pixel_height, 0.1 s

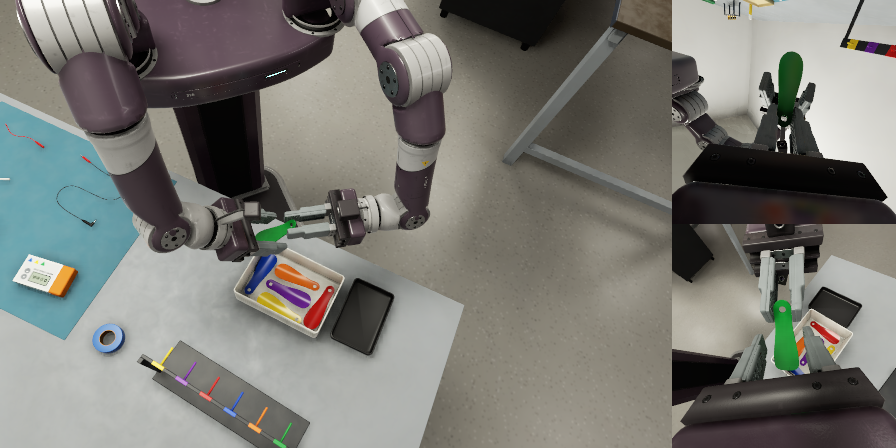R -30 762 322, 66 70 27, 35 2 -94, 52. L 6 735 328, -98 -4 -22, 22 4 -98, 21. Camera 999, 10 91 41, 99 -11 0

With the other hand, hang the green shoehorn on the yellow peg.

R271232237500500500510 L291224264500500500496
